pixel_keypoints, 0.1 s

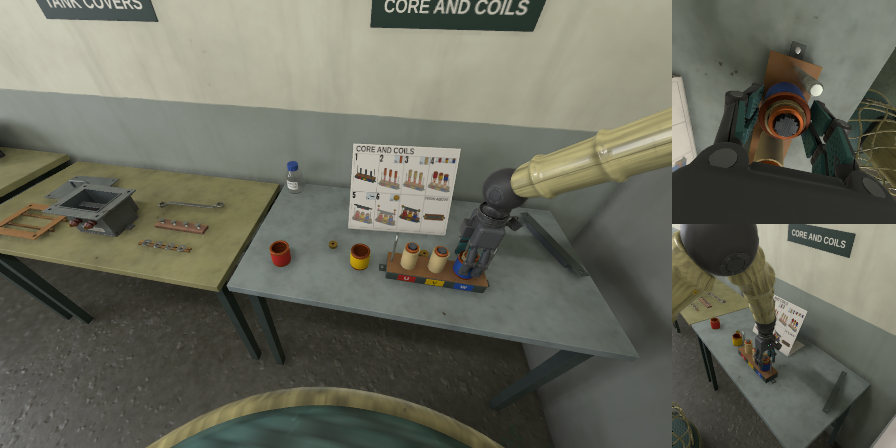R 353 97 707, 0 73 68, -19 67 -72, 61. Base. Camera 641, 0 -73 -68

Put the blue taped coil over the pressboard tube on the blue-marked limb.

R647505500628533508634574492 B500500500
